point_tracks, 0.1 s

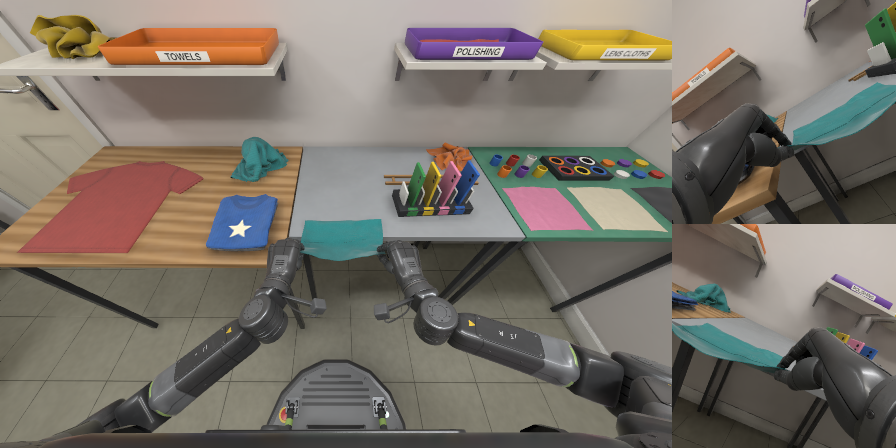R 123 77 614, -28 -3 96, 0 -100 -4, 0, tips 15 39 125, 17 52 126, 6 45 63, -10 43 56, -22 42 51. L -96 72 618, 14 -3 99, 0 100 3, 0, tips 15 -38 126, 17 -52 126, 6 -45 63, -10 -43 56, -22 -42 51. Base. Head 0 47. Camera 565, 0 -63 -78
0: (405.0, 259.5, 0.499)
1: (379.7, 254.8, 0.614)
2: (379.8, 247.5, 0.614)
3: (0.015, 0.039, 0.125)
4: (0.017, 0.052, 0.126)
5: (0.006, 0.045, 0.063)
6: (-0.010, 0.043, 0.056)
7: (-0.022, 0.042, 0.051)
10: (284.5, 256.9, 0.500)
11: (300.2, 252.6, 0.619)
12: (300.1, 245.4, 0.618)
13: (0.015, -0.038, 0.126)
14: (0.017, -0.052, 0.126)
15: (0.006, -0.045, 0.063)
16: (-0.010, -0.043, 0.056)
17: (-0.022, -0.042, 0.051)
base: (0.000, 0.000, 0.000)
head: (-0.001, 0.822)

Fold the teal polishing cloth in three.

0: (405.4, 256.6, 0.498)
1: (380.0, 253.5, 0.613)
2: (380.0, 246.2, 0.613)
3: (0.016, 0.054, 0.120)
4: (0.019, 0.038, 0.121)
7: (-0.021, 0.042, 0.051)
10: (284.1, 253.9, 0.498)
11: (299.8, 251.3, 0.617)
12: (299.8, 244.1, 0.617)
13: (0.016, -0.054, 0.121)
14: (0.018, -0.039, 0.121)
16: (-0.010, -0.042, 0.056)
17: (-0.021, -0.041, 0.051)
